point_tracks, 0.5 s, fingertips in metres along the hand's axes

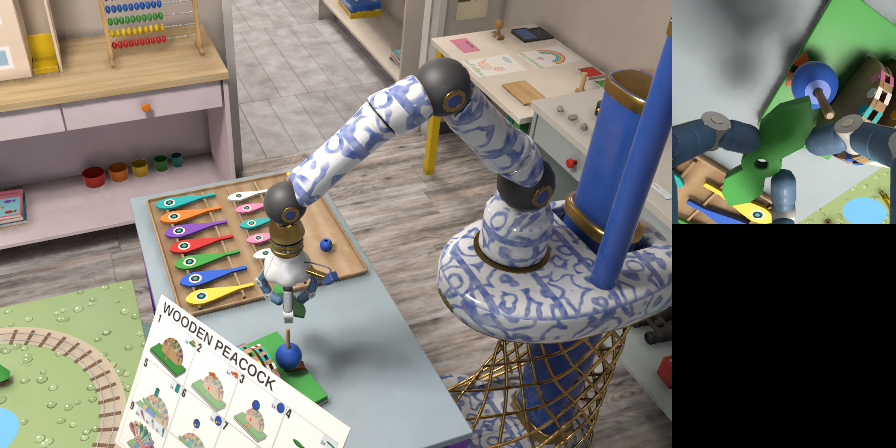R -90 161 1393, -1 78 62, -84 33 -44, 32, tips 0 -26 133, 21 12 132, -20 11 132. Base. Camera 1140, 2 -78 -62
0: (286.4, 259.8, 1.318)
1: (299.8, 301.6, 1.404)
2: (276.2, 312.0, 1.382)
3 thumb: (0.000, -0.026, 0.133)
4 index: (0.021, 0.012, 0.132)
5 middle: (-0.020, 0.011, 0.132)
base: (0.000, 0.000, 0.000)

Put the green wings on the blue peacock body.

0: (287.4, 284.1, 1.276)
1: (294.8, 325.8, 1.361)
2: (277.9, 333.7, 1.344)
3 thumb: (0.000, -0.023, 0.131)
4 index: (0.019, 0.009, 0.131)
5 middle: (-0.020, 0.010, 0.132)
